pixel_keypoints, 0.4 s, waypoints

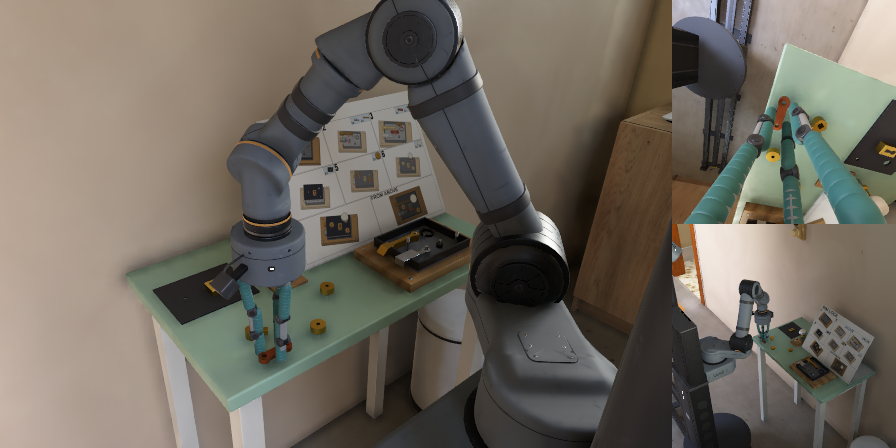R -95 183 786, -2 88 47, -98 7 -17, 24. Base. Camera 558, 1 -88 -47

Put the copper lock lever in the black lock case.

R461508487470606496447609497
